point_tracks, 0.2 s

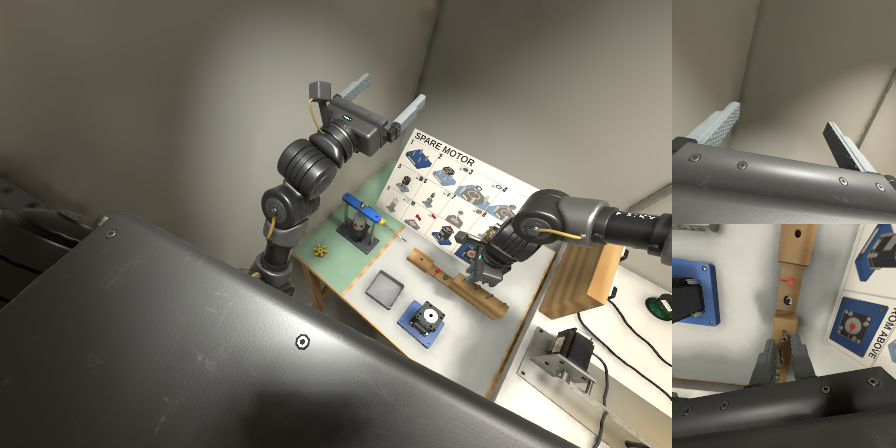R 377 144 696, 0 54 84, 36 -79 50, 19. L 96 -234 443, 68 -70 20, 71 56 -44, 110. Base. Camera 772, 0 -53 -85
0: (492.6, 256.0, 0.595)
1: (469.1, 280.7, 0.686)
2: (470.3, 268.2, 0.706)
10: (343.4, 134.0, 0.419)
11: (420.0, 104.1, 0.415)
12: (361.3, 80.3, 0.471)
base: (0.000, 0.000, 0.000)

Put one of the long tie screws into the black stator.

0: (490.0, 257.4, 0.604)
1: (467.0, 281.3, 0.696)
2: (468.3, 268.9, 0.715)
10: (343.6, 134.1, 0.419)
11: (420.2, 104.2, 0.415)
12: (361.4, 80.4, 0.471)
